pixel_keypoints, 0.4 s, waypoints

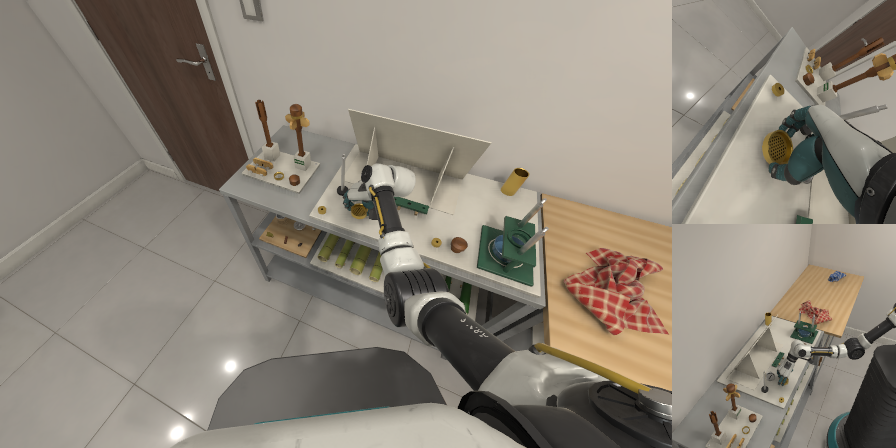R 79 -48 865, 10 45 89, -88 -38 29, 51, tips 15 15 124, 24 80 125, 6 80 125, -10 40 60, -21 39 55. Base. Camera 705, 0 -61 -80

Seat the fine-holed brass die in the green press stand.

R551444454555481463539472457t501521496i499487498m500489498r500501497l500501498 B500500500
